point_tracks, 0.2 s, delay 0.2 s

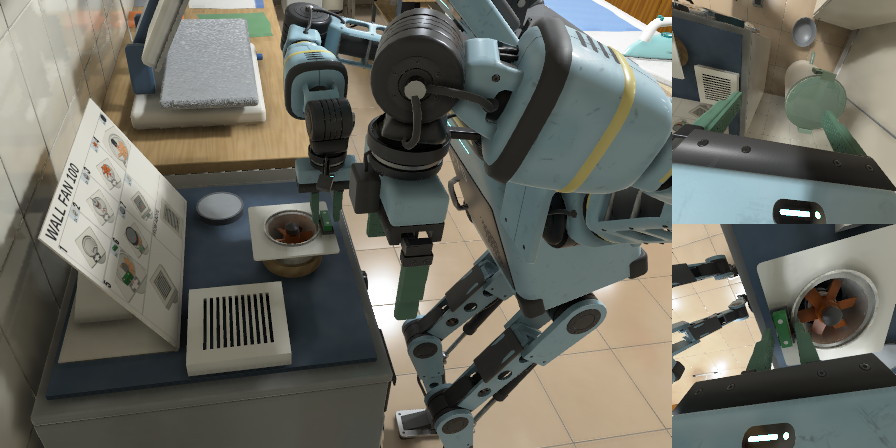R -20 -17 1090, -3 78 63, -98 9 -17, 30. L 55 40 563, -4 78 62, 17 62 -76, 110. Base. Camera 1630, 4 -78 -62
0: (326.3, 161.8, 1.015)
1: (337.4, 212.9, 1.094)
2: (312.2, 215.2, 1.085)
10: (403.9, 161.1, 0.488)
11: (406.8, 310.2, 0.513)
12: (374.9, 222.3, 0.612)
base: (0.000, 0.000, 0.000)

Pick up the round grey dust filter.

0: (297.9, 141.6, 1.020)
1: (321.4, 197.9, 1.090)
2: (275.2, 192.1, 1.100)
10: (403.9, 161.0, 0.488)
11: (406.8, 310.2, 0.513)
12: (374.9, 222.2, 0.612)
